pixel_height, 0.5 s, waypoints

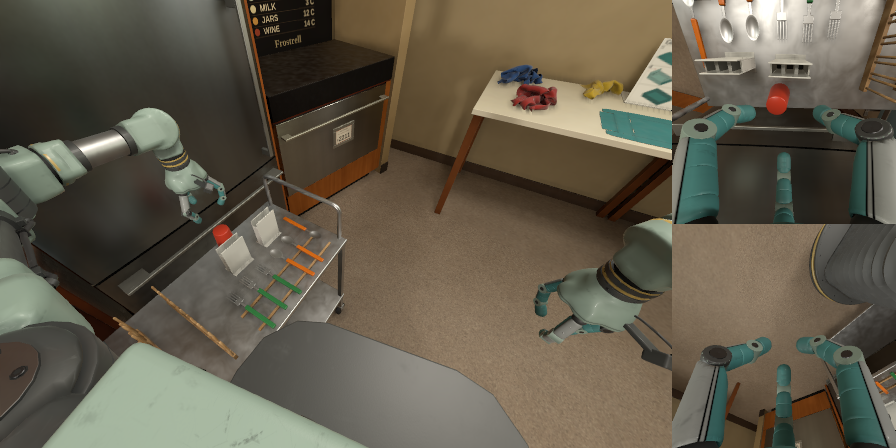R 402 475 177, 0 100 0, -94 0 34, 34, tips 0 -25 146, 22 12 146, -21 12 147. L -373 500 515, 0 100 6, -3 6 -100, 74, tips 0 45 146, 39 -22 146, -39 -23 146. Base. Head 20 48. Camera 915, 0 74 67, 100 0 0

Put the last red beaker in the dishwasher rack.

R552323440500500500501i500500501m500500500 L213216325501500500501t500500500i501499500m500500500 B500500500
